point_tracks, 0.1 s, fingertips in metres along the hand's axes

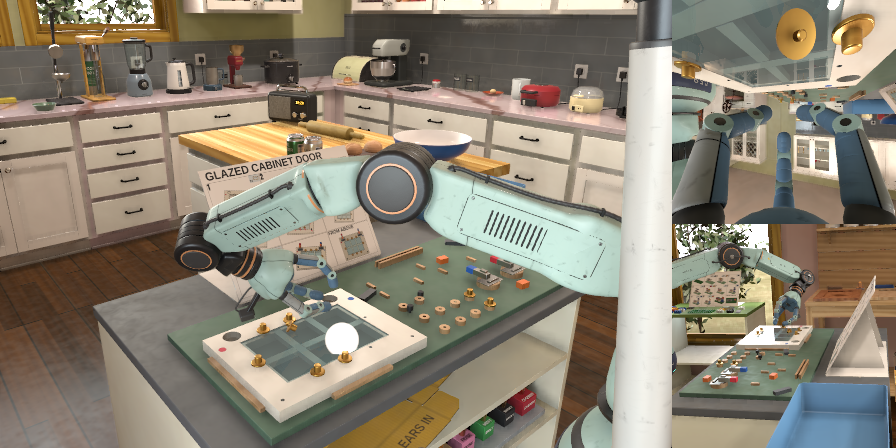R -23 129 1021, 79 40 46, -4 -71 70, 33, tips 0 -24 146, 21 13 147, -21 12 147. Base. Camera 586, 0 -94 -35
0: (267.2, 269.8, 0.966)
1: (323.2, 305.1, 1.002)
2: (322.3, 281.9, 1.039)
3 thumb: (0.000, -0.024, 0.146)
4 index: (0.021, 0.013, 0.147)
5 middle: (-0.021, 0.012, 0.147)
base: (0.000, 0.000, 0.000)

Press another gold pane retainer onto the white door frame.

0: (267.2, 270.1, 0.966)
1: (323.1, 305.4, 1.002)
2: (322.3, 282.1, 1.040)
3 thumb: (0.000, -0.025, 0.146)
